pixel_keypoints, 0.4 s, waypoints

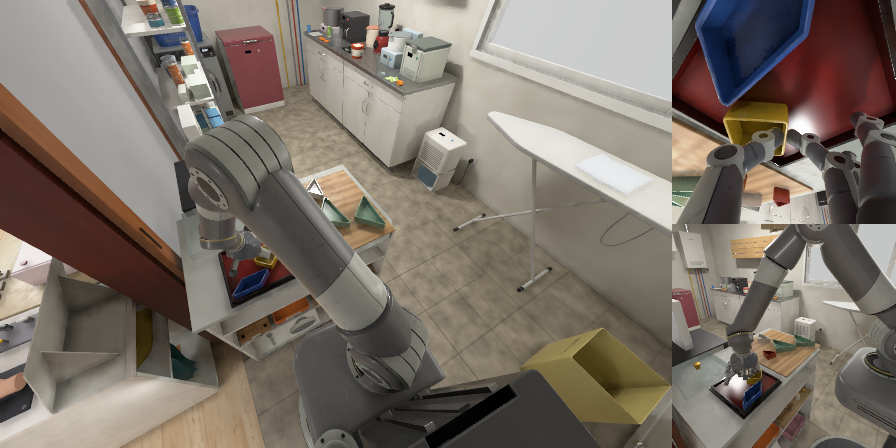R -296 111 891, 8 31 95, -97 -20 14, 0, tips 0 -12 175, 30 95 176, 0 11 178, -30 95 176. Base. Camera 814, 0 -62 -78

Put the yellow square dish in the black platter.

R408532501426544500418541502t500491500i500516491m500507500r500516491 B500500500
